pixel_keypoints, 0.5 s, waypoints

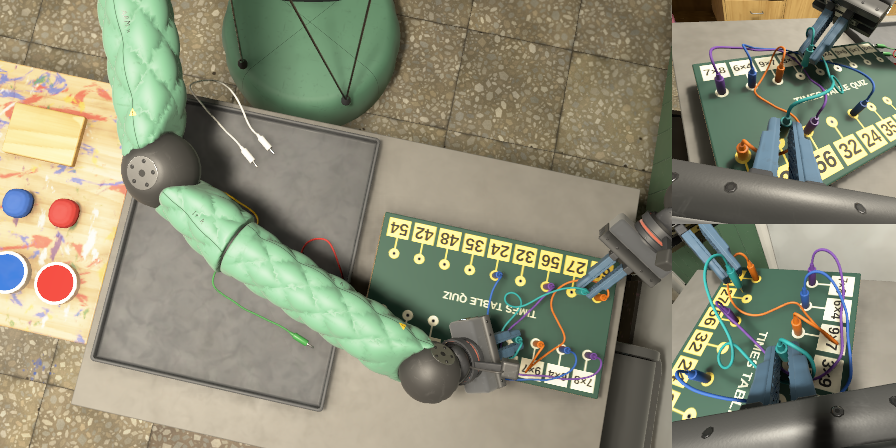R 292 193 1030, 76 -9 64, 22 97 -12, 11. L 419 104 1034, -60 66 46, -70 -70 9, 11. Base. Camera 1137, 0 -13 -99

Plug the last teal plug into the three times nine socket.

R632696499672664502676681503 L807523505744585504752598505 B500500500
